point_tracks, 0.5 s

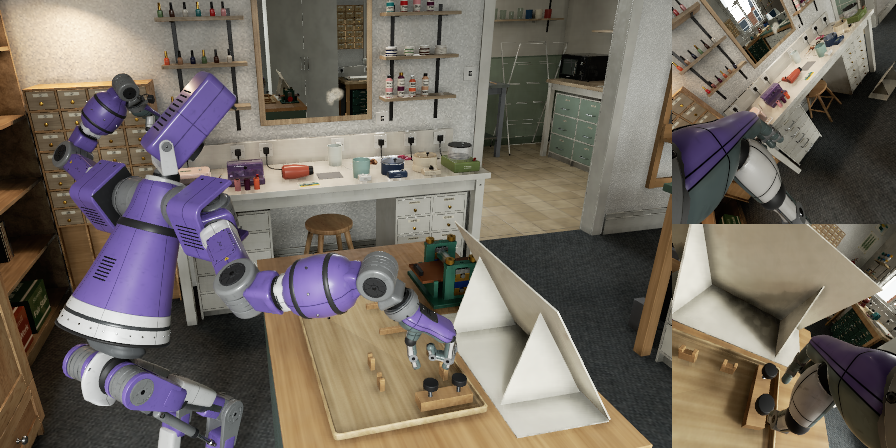R 183 267 962, 2 93 38, 100 0 -7, 25, tips 14 20 124, 15 75 125, 6 44 74, -10 40 66. L -632 -292 1762, 2 93 37, -18 37 -91, 96, tips 15 12 123, 21 -106 124, 4 -106 125, -13 -107 122. Base. Camera 1580, -2 -93 -37
0: (433.6, 308.1, 0.916)
1: (418.6, 361.8, 0.963)
2: (442.1, 362.3, 0.960)
3: (0.014, 0.020, 0.124)
4: (0.015, 0.075, 0.125)
5: (0.006, 0.044, 0.074)
6: (-0.010, 0.040, 0.066)
10: (149.7, 105.2, 1.717)
11: (146.6, 143.6, 1.709)
12: (163.4, 136.3, 1.815)
13: (0.015, 0.012, 0.123)
14: (0.021, -0.106, 0.124)
15: (0.004, -0.106, 0.125)
16: (-0.013, -0.107, 0.122)
base: (0.000, 0.000, 0.000)

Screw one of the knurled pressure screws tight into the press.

0: (432.6, 324.4, 0.932)
1: (417.9, 376.6, 0.979)
2: (441.0, 377.1, 0.976)
3: (0.015, 0.019, 0.124)
4: (0.015, 0.074, 0.125)
6: (-0.010, 0.040, 0.065)
10: (149.7, 105.2, 1.718)
11: (146.6, 143.6, 1.709)
12: (163.4, 136.3, 1.815)
